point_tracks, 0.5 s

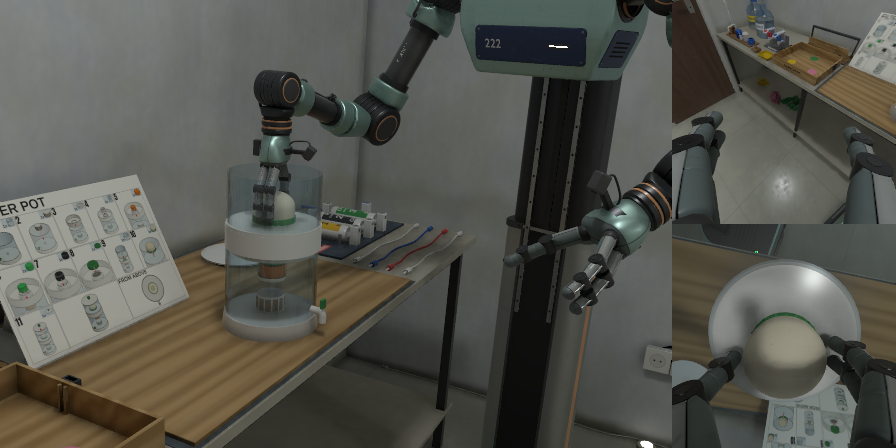R -124 -35 1373, -5 96 27, -25 25 -94, 95, tips 0 -57 145, 12 55 147, -12 56 147. L 264 67 865, -84 54 -8, -25 -25 94, 126, tips 0 75 145, 12 -74 147, -12 -74 147. Base. Camera 597, 5 -96 -27
0: (275.1, 146.6, 1.341)
1: (282.7, 199.6, 1.427)
2: (263.4, 212.2, 1.319)
3: (0.000, -0.057, 0.145)
4: (0.012, 0.055, 0.147)
5: (-0.012, 0.056, 0.147)
10: (618.7, 224.3, 0.874)
11: (514.3, 258.4, 0.934)
12: (576.0, 295.6, 0.797)
13: (0.000, 0.075, 0.145)
14: (0.012, -0.074, 0.147)
15: (-0.012, -0.074, 0.147)
base: (0.000, 0.000, 0.000)

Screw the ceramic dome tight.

0: (275.2, 146.9, 1.341)
1: (256.2, 199.9, 1.414)
2: (291.7, 212.2, 1.333)
4: (0.012, 0.056, 0.147)
10: (618.5, 224.2, 0.875)
11: (514.2, 258.4, 0.934)
12: (575.9, 295.5, 0.797)
